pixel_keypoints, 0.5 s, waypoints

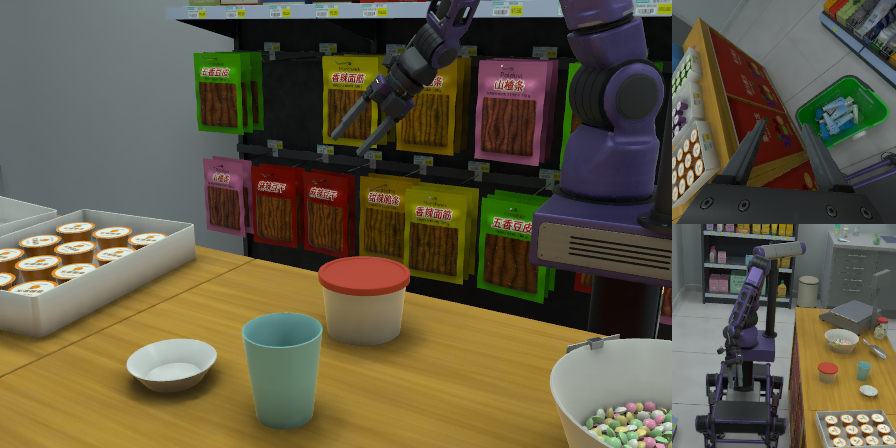R 27 -158 1308, -63 66 41, 77 43 48, 53. Camera 361, 0 -96 -29

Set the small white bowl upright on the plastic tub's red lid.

R523331422466395417494421417
